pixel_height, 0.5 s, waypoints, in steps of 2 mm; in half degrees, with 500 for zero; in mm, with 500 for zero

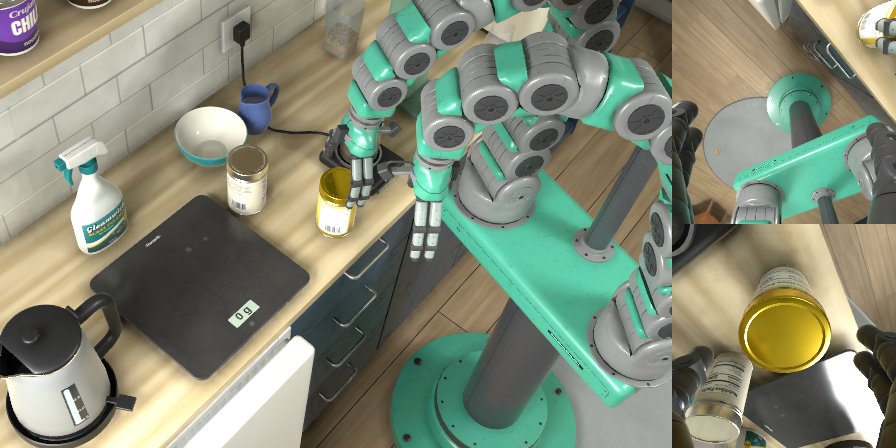R 125 1200 1009, -17 98 -7, 39 0 -92, 113, tips 0 -65 146, 12 64 147, -12 64 147. L 236 1069 822, 0 100 0, -5 0 100, 126, tips 0 75 145, 12 -74 147, -12 -74 147. Camera 2251, 8 80 60, 100 -9 0

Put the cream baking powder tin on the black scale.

R287150540500520500501t500499500i500501500m500501500 L417215591
